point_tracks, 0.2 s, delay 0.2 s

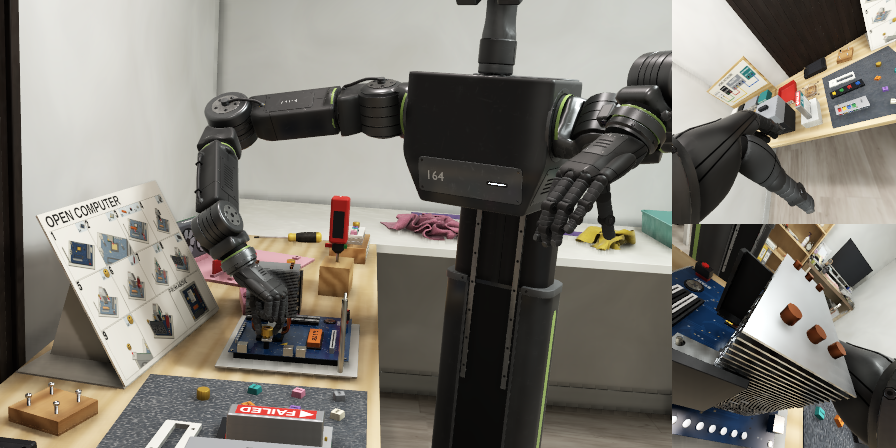R -120 183 1320, -6 98 19, 95 11 -28, 5, tips 4 27 104, 16 52 105, 6 37 59, -8 34 53, -18 34 48. L 272 10 848, -7 98 20, 89 -3 45, 81, tips 13 10 103, 18 -89 104, 3 -90 105, -11 -90 102, -24 -88 86. Base. Camera 513, 6 -98 -20
0: (269.6, 260.8, 1.297)
1: (260.0, 325.8, 1.324)
2: (273.2, 327.9, 1.317)
3: (0.004, 0.027, 0.104)
4: (0.016, 0.052, 0.105)
5: (0.006, 0.037, 0.059)
6: (-0.008, 0.034, 0.053)
7: (-0.018, 0.034, 0.048)
10: (590.2, 125.5, 0.824)
11: (608.3, 230.5, 0.871)
12: (541.5, 233.6, 0.826)
13: (0.013, 0.010, 0.103)
14: (0.018, -0.089, 0.104)
15: (0.003, -0.090, 0.105)
16: (-0.011, -0.090, 0.102)
17: (-0.024, -0.088, 0.086)
base: (0.000, 0.000, 0.000)

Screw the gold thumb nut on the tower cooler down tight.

0: (269.4, 260.7, 1.297)
1: (258.2, 325.4, 1.324)
2: (274.6, 328.2, 1.316)
3: (0.013, 0.021, 0.104)
4: (0.012, 0.058, 0.105)
10: (590.2, 125.6, 0.824)
11: (608.3, 230.6, 0.870)
12: (541.5, 233.6, 0.825)
